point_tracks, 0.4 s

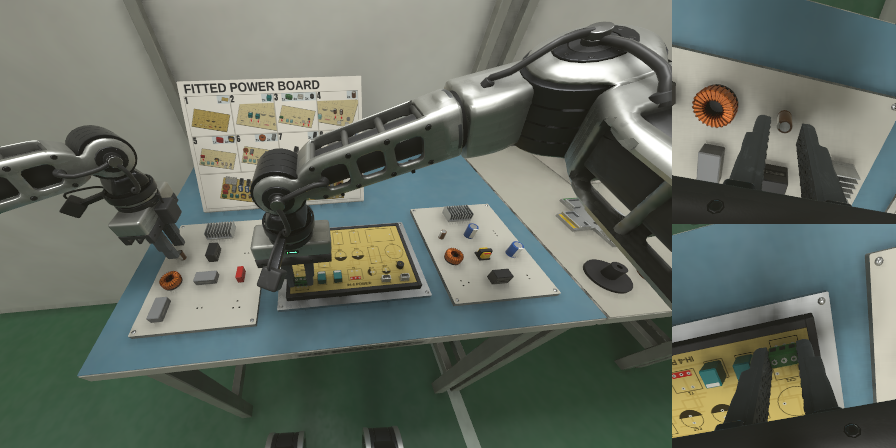R -63 97 432, 1 70 71, -99 8 -7, 22. L -325 46 486, 0 70 71, -10 -71 70, 23. Base. Head -2 46. Camera 430, 0 -70 -72
0: (290.4, 232.1, 0.347)
1: (311.2, 276.3, 0.433)
2: (287.8, 278.5, 0.431)
10: (138.7, 200.0, 0.401)
11: (177.2, 237.6, 0.501)
12: (169.4, 254.3, 0.471)
base: (0.000, 0.000, 0.000)
head: (-0.042, 0.798)

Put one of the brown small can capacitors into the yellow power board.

0: (291.5, 234.2, 0.351)
1: (305.8, 278.0, 0.438)
2: (294.7, 279.1, 0.436)
10: (141.7, 202.7, 0.406)
11: (179.1, 239.4, 0.507)
12: (171.5, 256.0, 0.477)
